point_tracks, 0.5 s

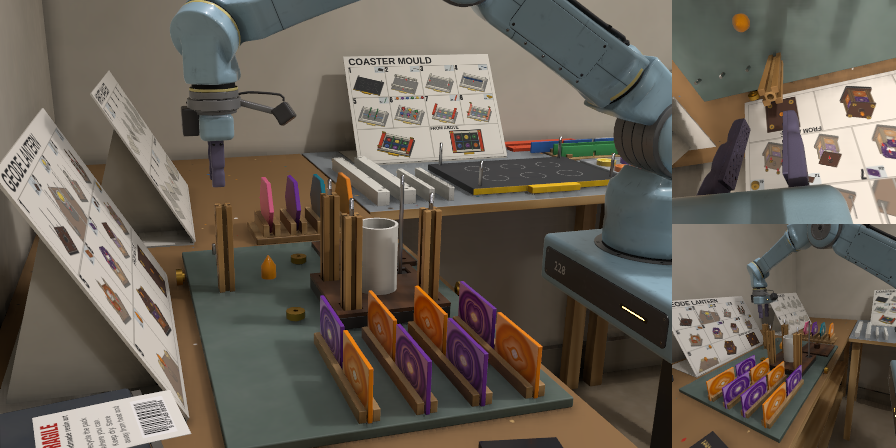R -158 -63 991, 0 96 29, 24 28 -93, 34. Base. Camera 406, 0 -96 -29
0: (212.5, 85.4, 0.956)
1: (215.4, 171.4, 1.016)
2: (219.0, 180.5, 0.966)
base: (0.000, 0.000, 0.000)

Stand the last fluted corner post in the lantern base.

0: (208.9, 93.8, 0.961)
1: (212.0, 179.2, 1.020)
2: (215.0, 188.3, 0.970)
